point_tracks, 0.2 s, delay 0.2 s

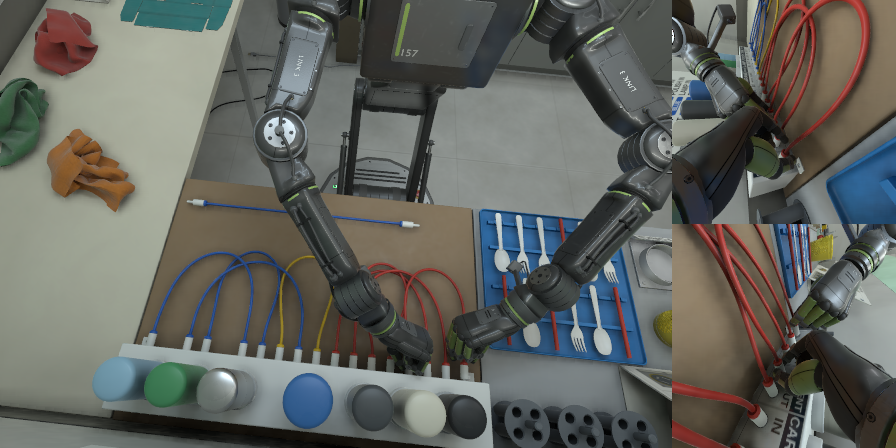R 137 283 722, -2 89 46, 100 -1 5, 0, tips 21 44 122, 17 66 128, 6 44 65, -10 41 57, -21 38 54. L 257 267 740, -9 89 45, 100 10 0, 11, tips 15 -28 125, 15 -64 125, 6 -44 72, -10 -41 64, -21 -38 58. Base. Camera 810, 3 -40 -92
0: (411.4, 319.8, 0.667)
1: (399.6, 366.6, 0.722)
2: (409.6, 366.4, 0.723)
3: (0.021, 0.044, 0.122)
4: (0.017, 0.066, 0.128)
5: (0.006, 0.044, 0.065)
6: (-0.010, 0.041, 0.057)
7: (-0.021, 0.038, 0.054)
10: (477.7, 308.5, 0.686)
11: (469.8, 356.0, 0.739)
12: (454.6, 354.4, 0.740)
13: (0.015, -0.028, 0.125)
14: (0.015, -0.064, 0.125)
15: (0.006, -0.044, 0.072)
16: (-0.010, -0.041, 0.064)
17: (-0.021, -0.038, 0.058)
base: (0.000, 0.000, 0.000)

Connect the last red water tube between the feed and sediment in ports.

0: (410.5, 323.1, 0.666)
1: (398.2, 370.3, 0.719)
2: (408.3, 370.2, 0.720)
3: (0.019, 0.063, 0.113)
4: (0.019, 0.039, 0.118)
7: (-0.020, 0.038, 0.055)
10: (477.7, 309.7, 0.684)
11: (469.3, 357.0, 0.738)
12: (454.8, 355.6, 0.738)
13: (0.015, -0.029, 0.124)
14: (0.015, -0.063, 0.126)
15: (0.006, -0.044, 0.074)
16: (-0.010, -0.041, 0.066)
17: (-0.021, -0.039, 0.059)
